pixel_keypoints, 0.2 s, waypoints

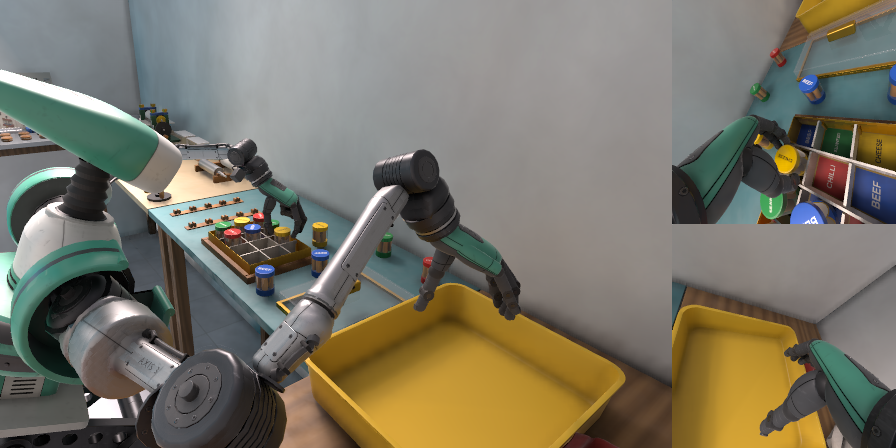R 179 113 648, -4 92 39, 100 1 9, 96, tips 15 -12 123, 21 106 124, 4 106 125, -13 107 122, -28 104 102. L -137 17 1169, -5 91 40, -99 -9 8, 46, tips 15 -16 125, 24 -77 126, 6 -77 125, -10 -41 60, -22 -40 55. Base. Camera 541, 4 -92 -39

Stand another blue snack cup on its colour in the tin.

R637502500 L446434494436499494458502494t500500500i500500500m500500500r500500504l501501504 B500500500
